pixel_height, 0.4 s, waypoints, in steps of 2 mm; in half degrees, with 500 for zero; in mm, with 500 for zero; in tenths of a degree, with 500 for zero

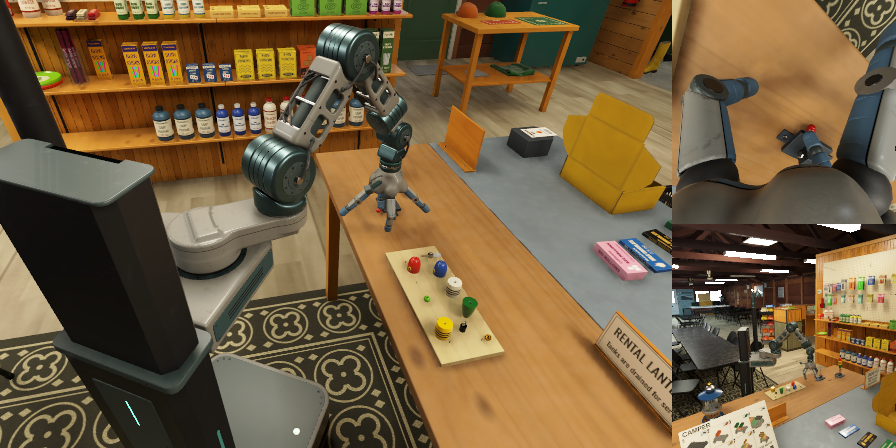R 158 693 963, 0 100 1, -9 -1 100, 90, tips 0 -55 158, 124 0 138, 0 54 157, -124 0 138. Base. Camera 1505, 1 60 80, 100 -2 0

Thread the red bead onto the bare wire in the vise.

R375212405499500500501t500500500i500500500m500501500r501500500
